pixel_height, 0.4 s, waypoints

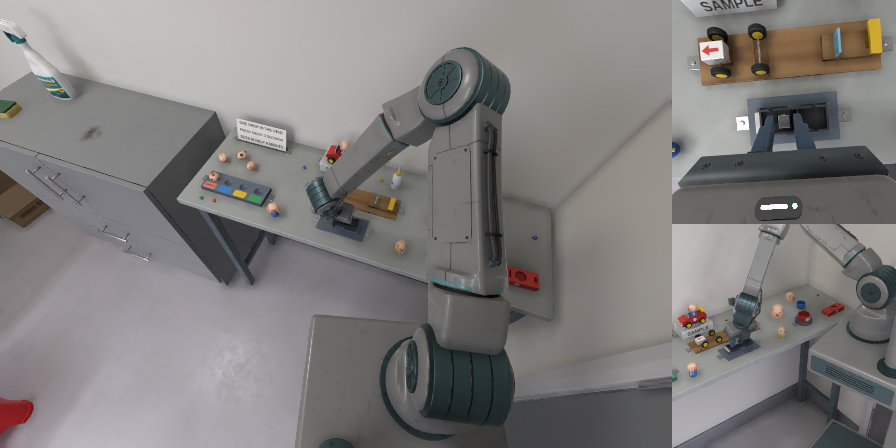R 6 748 510, 14 92 36, 94 -1 -35, 26. Base. Camera 789, 0 84 54, 100 0 0

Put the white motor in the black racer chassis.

R337213057 B500500500
